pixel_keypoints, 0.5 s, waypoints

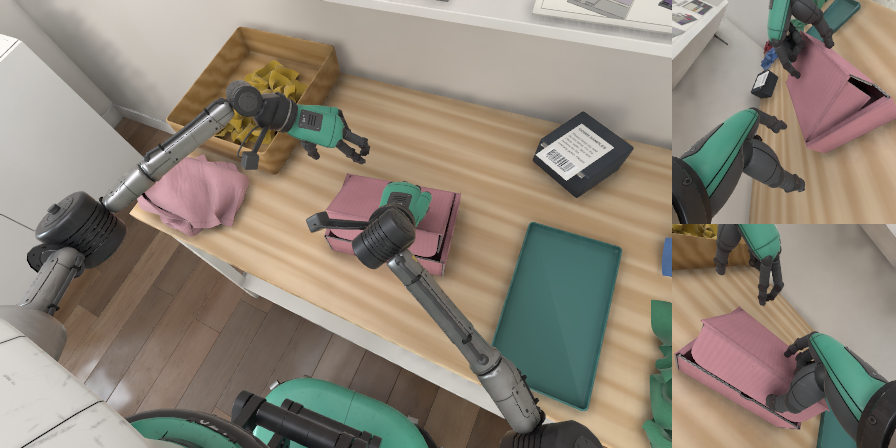R 111 -5 726, 21 38 90, 24 -91 33, 45, tips 16 7 125, 15 90 126, 6 44 67, -10 42 59, -22 41 54. L 4 -138 808, 31 25 92, -94 -7 34, 84, tips 15 3 125, 23 -95 127, 6 -97 126, -10 -40 66, -21 -39 60. Base. Camera 776, -19 -44 -88

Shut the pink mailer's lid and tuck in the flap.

R555451502558514505563477498t499505500i500492500m500500500r500499501l501499501 L524383515519406513562414518t500492499i500506498m500508499r500500500l500500500 B500500500
